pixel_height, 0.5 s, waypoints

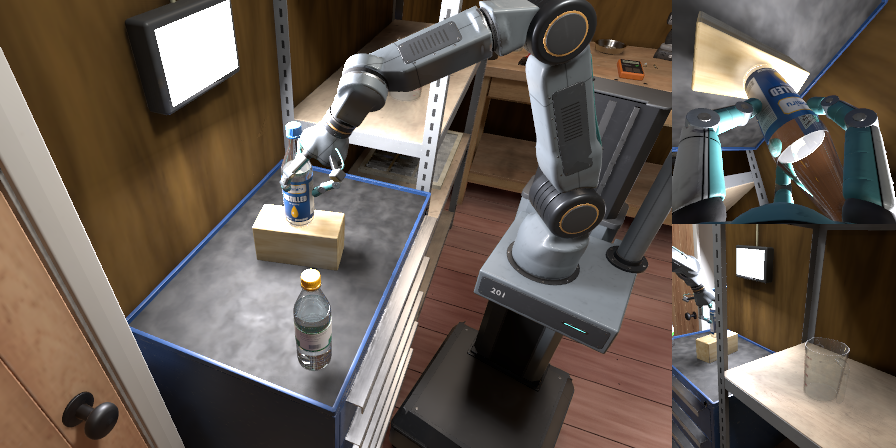R -72 518 770, -48 87 11, -85 -50 20, 60, tips 0 -36 146, 33 18 146, -36 19 146. Camera 720, 0 63 77, 100 0 0

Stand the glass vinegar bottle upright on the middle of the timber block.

R311177216500500500541t500480501i519511500m483511500
